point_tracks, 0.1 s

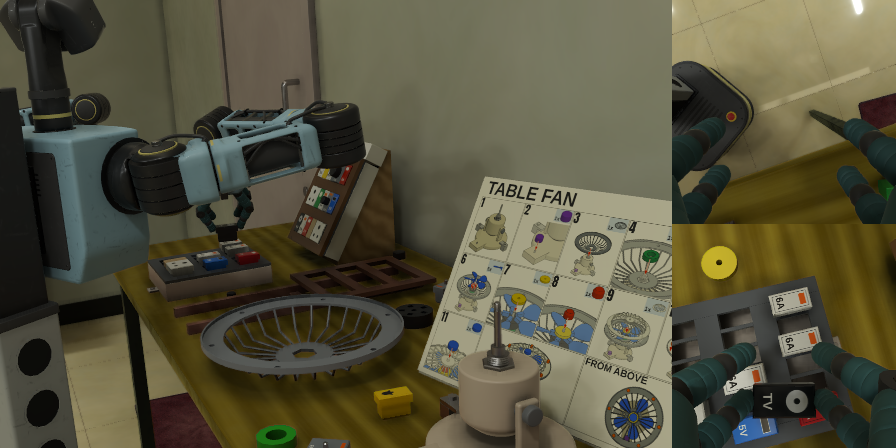R -227 -11 1620, -2 76 65, 98 -11 16, 36, tips 19 -26 131, 19 26 131, -19 28 131, -19 -28 131. L -564 -33 1721, -20 96 21, -7 -23 97, 77, tips 19 47 131, 19 -46 131, -19 -47 131, -19 47 131. Base. Camera 481, -6 -97 -23
0: (220.3, 170.7, 1.542)
1: (210.8, 219.1, 1.615)
2: (238.0, 216.1, 1.624)
3: (0.019, -0.026, 0.131)
4: (0.019, 0.026, 0.131)
5: (-0.019, 0.028, 0.131)
6: (-0.019, -0.028, 0.131)
10: (83.9, 154.0, 1.696)
11: (82.0, 203.2, 1.768)
12: (70.8, 212.5, 1.674)
13: (0.019, 0.047, 0.131)
14: (0.019, -0.046, 0.131)
15: (-0.019, -0.047, 0.131)
16: (-0.019, 0.047, 0.131)
base: (0.000, 0.000, 0.000)

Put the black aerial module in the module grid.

0: (187.4, 171.8, 1.567)
1: (175.6, 219.8, 1.636)
2: (202.4, 216.4, 1.652)
5: (-0.019, 0.016, 0.128)
6: (-0.019, -0.017, 0.129)
10: (83.8, 154.0, 1.696)
11: (82.0, 203.2, 1.768)
12: (70.8, 212.5, 1.674)
14: (0.019, -0.047, 0.131)
16: (-0.019, 0.046, 0.131)
